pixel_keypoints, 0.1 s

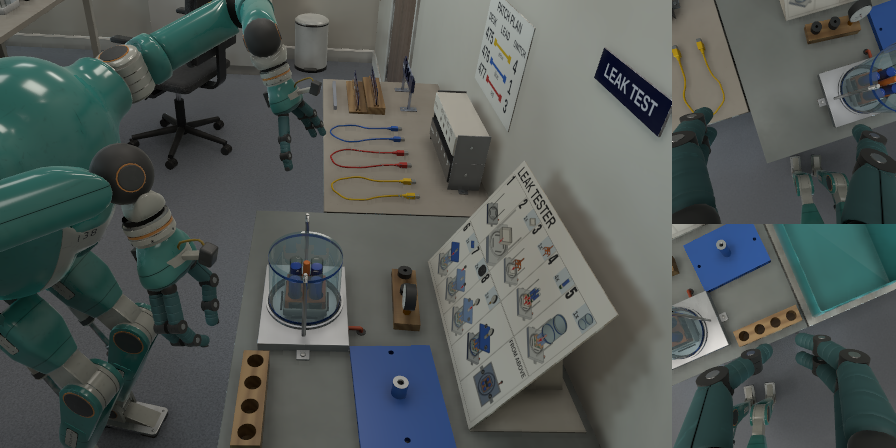R -182 139 761, 30 85 44, -33 53 -78, 24, tips 0 -21 146, 12 20 147, -12 20 146. L -67 -160 1174, 32 84 44, -32 53 -78, 126, tips 0 84 140, 12 -83 142, -12 -82 141. Base. Camera 775, 6 -81 -58

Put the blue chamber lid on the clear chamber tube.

R329543500376633502357669498t500500500i500500500m500500500 L447305500t500500500i500499499m500500500 B502501502
